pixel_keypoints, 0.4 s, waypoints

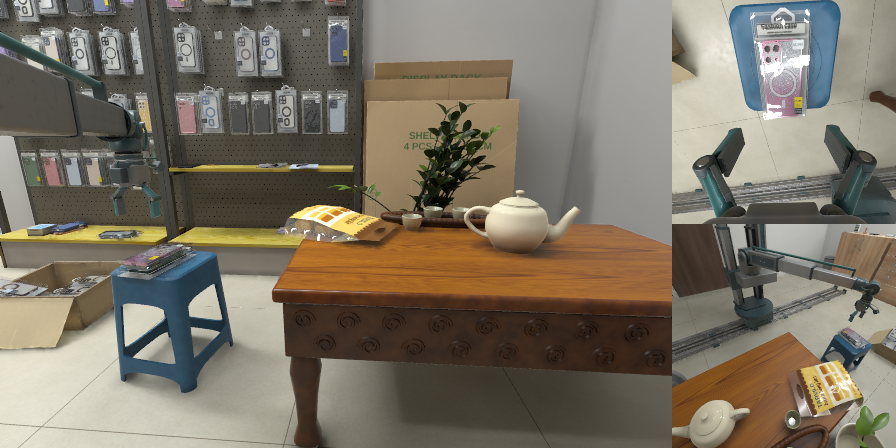R -515 -21 858, 1 97 25, 97 5 -22, 96. Base. Camera 679, -1 -97 -26

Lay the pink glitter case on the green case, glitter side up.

done
